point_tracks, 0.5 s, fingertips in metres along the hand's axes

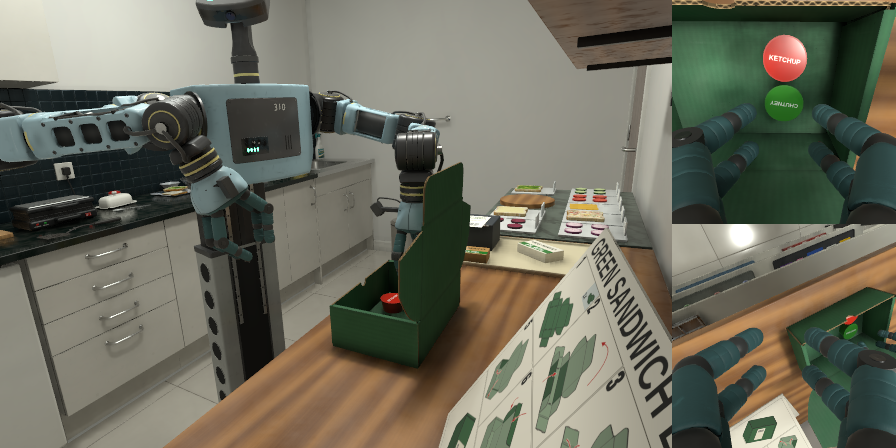R -139 33 680, 43 82 38, 65 -57 49, 32, tips 19 -24 131, 19 24 131, -19 24 131, -19 -24 131. L 155 85 783, 6 97 25, 52 -25 82, 44, tips 19 30 131, 19 -30 131, -19 -30 131, -19 30 131. Base. Camera 1247, -6 -97 -25
0: (210.7, 180.3, 0.635)
1: (238.3, 252.4, 0.667)
2: (262.3, 233.5, 0.693)
3 thumb: (0.019, -0.024, 0.131)
4 index: (0.019, 0.024, 0.131)
5 middle: (-0.019, 0.024, 0.131)
6 ring: (-0.019, -0.024, 0.131)
10: (415.7, 206.0, 0.753)
11: (422.3, 262.3, 0.809)
12: (410.3, 273.6, 0.757)
13 thumb: (0.019, 0.030, 0.131)
14 index: (0.019, -0.030, 0.131)
15 middle: (-0.019, -0.030, 0.131)
16 ring: (-0.019, 0.030, 0.131)
base: (0.000, 0.000, 0.000)

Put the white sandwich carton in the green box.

0: (210.7, 180.3, 0.635)
1: (238.4, 252.4, 0.667)
2: (262.2, 233.6, 0.692)
4 index: (0.019, 0.024, 0.132)
10: (417.7, 199.9, 0.762)
11: (424.7, 255.9, 0.818)
12: (412.1, 266.9, 0.765)
13 thumb: (0.019, 0.033, 0.131)
14 index: (0.019, -0.033, 0.131)
15 middle: (-0.019, -0.033, 0.131)
16 ring: (-0.019, 0.033, 0.131)
